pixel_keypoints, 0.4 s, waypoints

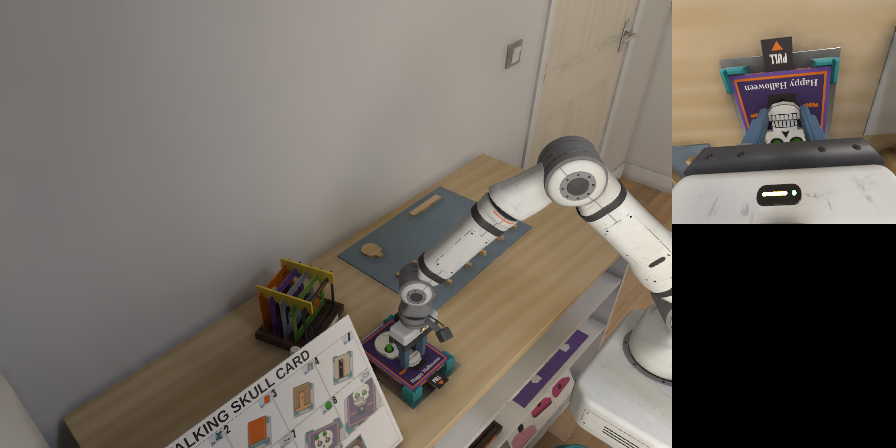R 175 302 1263, 5 80 60, -73 44 -52, 45. Base. Camera 1049, -5 -80 -59

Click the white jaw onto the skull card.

R577646505582690503566709507 B500500500
